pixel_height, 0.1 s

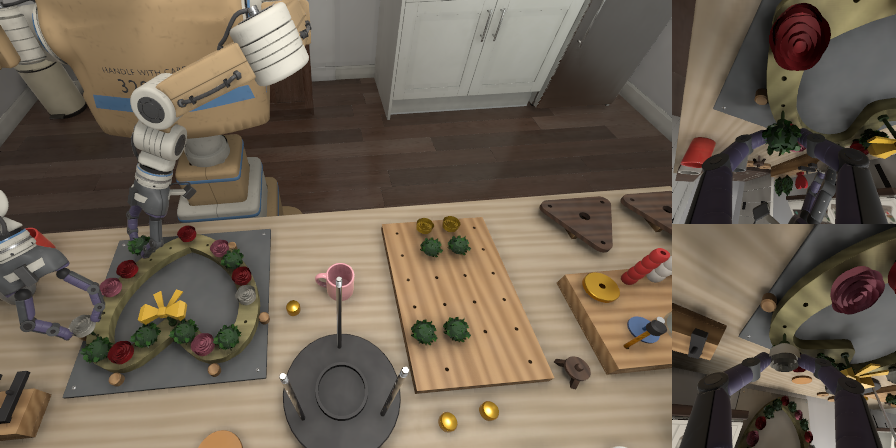R -448 569 232, 36 83 -42, 76 0 65, 30, tips 0 -23 145, 0 23 146. L -402 574 398, -39 83 -40, 71 0 -70, 30, tips 0 22 145, 0 -25 146. Base. Camera 655, -1 79 62, 100 1 0

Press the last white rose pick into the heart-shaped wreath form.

R079322083500500500485t500530486i500457476 L141246078500500500485t500470485i500544476 B500500500
